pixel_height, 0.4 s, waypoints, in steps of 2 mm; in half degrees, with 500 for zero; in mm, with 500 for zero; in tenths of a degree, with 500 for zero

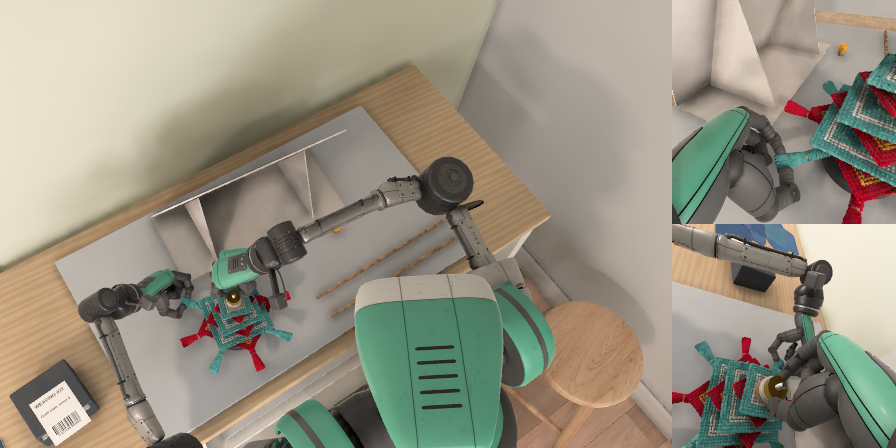R -101 1282 526, 0 100 1, -100 0 -7, 11, tips 15 28 124, 15 64 125, 7 45 63, -10 43 56, -22 42 51. L -207 1415 557, 55 82 -15, -25 -1 -97, 5, tips 18 -32 106, 18 -61 108, 7 -44 71, -10 -40 63, -21 -39 57. Base. Camera 2261, 7 88 47, 100 -8 0

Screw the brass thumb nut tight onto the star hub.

R232294490500526500489t504523492i503481493m500500500r500500500l501499501 L187302423500500500495t500498499i501505498m500500495r500500496l500499496 B500500500
